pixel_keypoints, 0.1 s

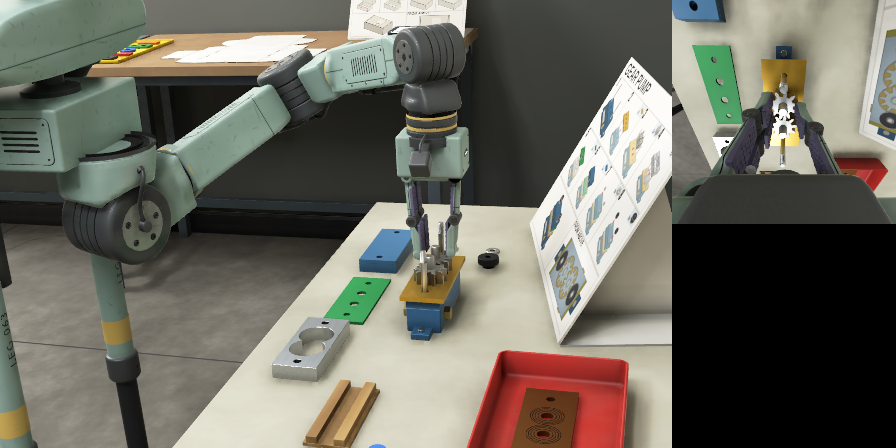R 131 23 1261, 7 94 33, 95 4 -30, 26. Base. Camera 1406, -7 -94 -34

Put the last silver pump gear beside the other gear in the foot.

R592354489563487494629490484 B500500500
